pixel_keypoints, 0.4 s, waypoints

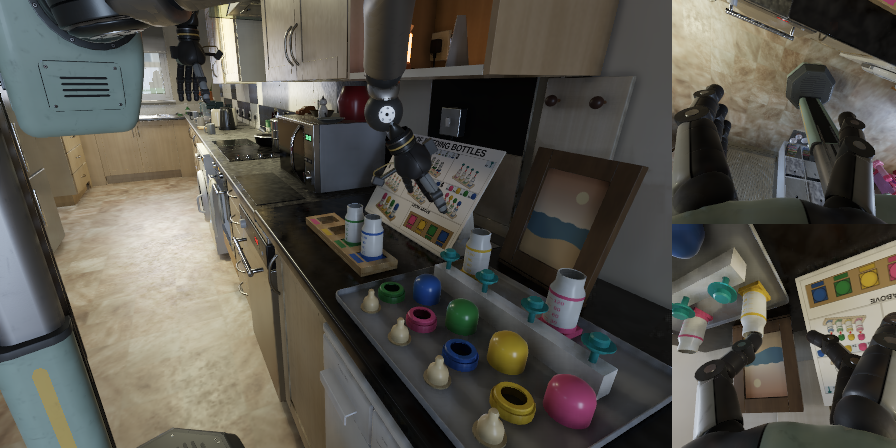R 224 -52 792, 55 74 39, -12 -39 91, 52, tips 0 -35 145, 23 103 129, 0 34 146, -23 102 129. L -411 -376 1037, 0 93 37, 63 29 -72, 126, tips 0 76 145, 23 -74 147, 0 -74 147, -23 -74 147. Base. Camera 1331, 0 -93 -37

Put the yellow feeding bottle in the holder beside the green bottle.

R617431436656501440633482451t500500500i500500500m500500500r500500500 L355242500 B500500500
